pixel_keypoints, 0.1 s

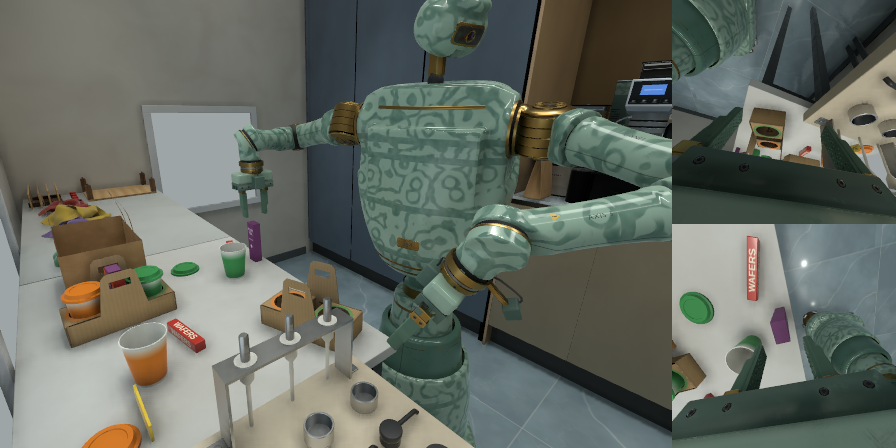R -245 -38 1030, 0 94 33, 76 -21 62, 52. L 128 166 572, -43 70 56, -59 25 -77, 110. Base. Camera 456, 1 -95 -32

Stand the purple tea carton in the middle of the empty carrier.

R416421500408483501429476501 L620580499 B500500500
